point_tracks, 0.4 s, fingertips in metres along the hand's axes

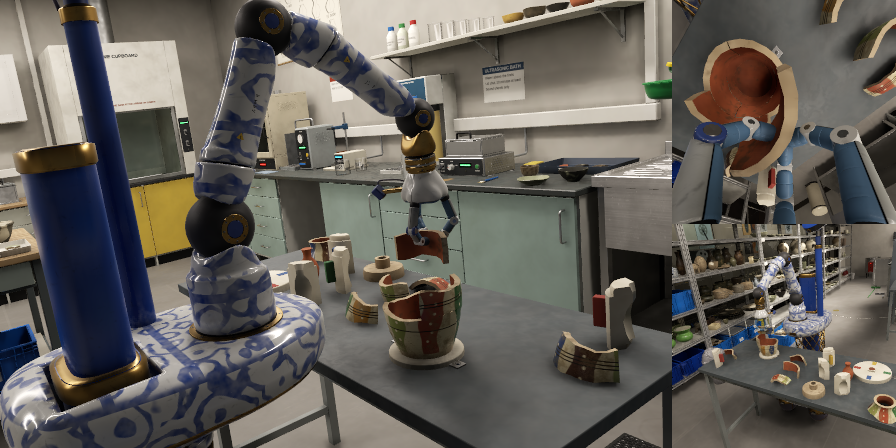R 191 36 1141, 16 95 28, 64 -32 70, 7, tips 0 -18 133, 6 5 131, -7 5 131. Base. Camera 499, -13 -97 -20
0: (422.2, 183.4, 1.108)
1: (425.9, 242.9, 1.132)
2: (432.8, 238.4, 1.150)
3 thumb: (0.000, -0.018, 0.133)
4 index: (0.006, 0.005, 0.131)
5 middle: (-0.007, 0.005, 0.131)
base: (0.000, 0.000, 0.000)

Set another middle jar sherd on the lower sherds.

0: (421.7, 208.3, 1.148)
1: (426.1, 264.0, 1.179)
2: (427.7, 260.0, 1.197)
3 thumb: (0.000, -0.005, 0.124)
4 index: (0.006, -0.004, 0.128)
5 middle: (-0.004, -0.004, 0.125)
